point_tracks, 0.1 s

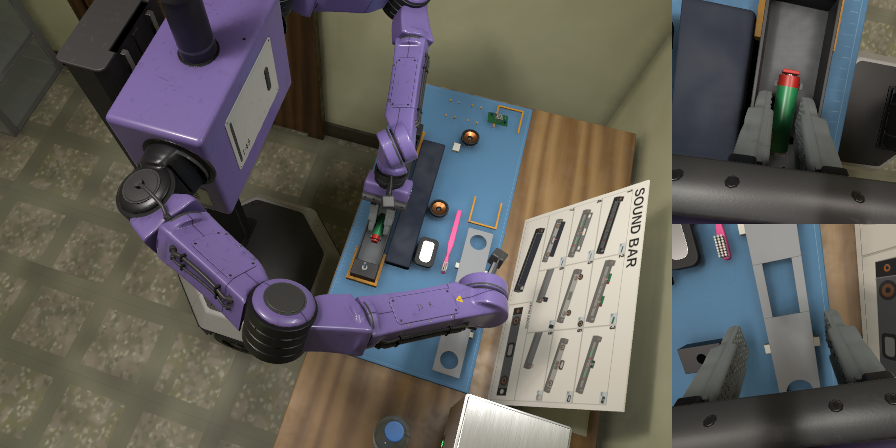R 255 157 1099, 11 17 98, 95 28 -15, 68. L 97 2 1248, -11 75 65, -95 -28 16, 23. Base. Camera 1160, -2 -43 -90
0: (474.1, 301.6, 0.982)
1: (443.9, 297.0, 1.106)
2: (488.2, 310.6, 1.093)
10: (388.2, 180.4, 1.171)
11: (369.4, 221.2, 1.252)
12: (388.2, 226.7, 1.245)
base: (0.000, 0.000, 0.000)

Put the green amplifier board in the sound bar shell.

0: (474.1, 301.5, 0.982)
1: (443.9, 297.0, 1.106)
2: (488.2, 310.6, 1.093)
10: (388.5, 179.2, 1.166)
11: (367.8, 219.8, 1.248)
12: (390.1, 226.3, 1.240)
